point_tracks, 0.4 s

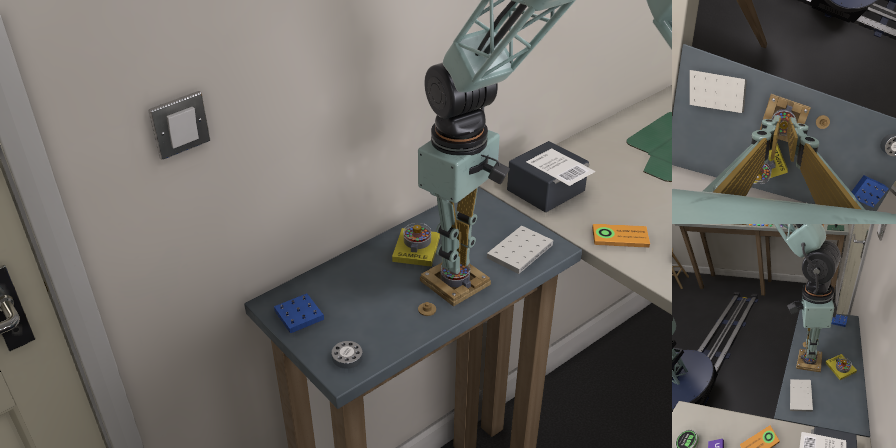R 214 57 1447, 7 80 60, -69 47 -55, 15. Camera 990, -7 -80 -60
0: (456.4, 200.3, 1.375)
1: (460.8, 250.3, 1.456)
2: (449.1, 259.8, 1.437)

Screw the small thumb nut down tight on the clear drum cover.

0: (456.5, 200.4, 1.375)
1: (462.6, 253.9, 1.448)
2: (447.3, 256.2, 1.445)
